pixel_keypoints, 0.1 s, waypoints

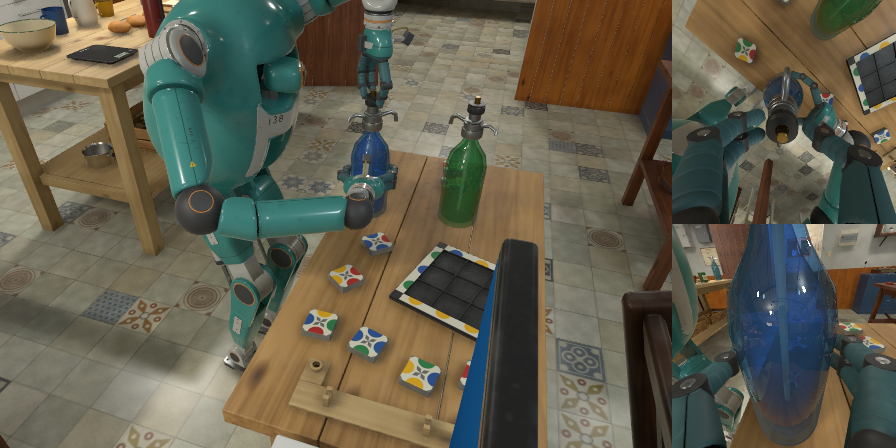R 81 -129 1193, 17 -45 88, 98 10 -14, 86, tips 0 -51 145, 12 53 147, -12 52 147. L 85 -282 1086, -1 81 59, 35 55 -76, 41, tips 0 29 145, 12 -29 146, -12 -29 146. Base. Camera 708, 1 -81 -59

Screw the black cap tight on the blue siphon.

R526448500514416499551422501t500528497i500477499m500477499 L541224501549310516526305487t500499500i500500500m500500500 B500500500
